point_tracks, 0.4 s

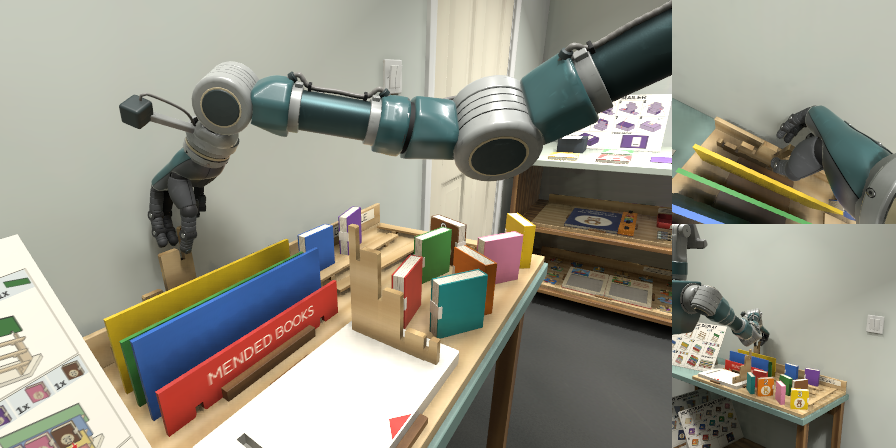R -230 23 546, -6 98 20, -77 -17 61, 32, tips 15 24 125, 24 70 126, 7 71 126, -10 40 66, -22 39 60. Base. Camera 373, -5 -94 -34
0: (173.2, 154.4, 0.522)
1: (185.0, 242.5, 0.530)
2: (166.5, 235.4, 0.562)
3: (0.015, 0.024, 0.125)
4: (0.024, 0.070, 0.126)
5: (0.007, 0.071, 0.126)
6: (-0.010, 0.040, 0.066)
7: (-0.022, 0.039, 0.060)
base: (0.000, 0.000, 0.000)

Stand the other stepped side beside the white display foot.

0: (173.8, 157.6, 0.523)
1: (185.6, 245.5, 0.532)
2: (167.1, 238.2, 0.563)
3: (0.015, 0.023, 0.125)
6: (-0.010, 0.040, 0.065)
7: (-0.021, 0.039, 0.059)
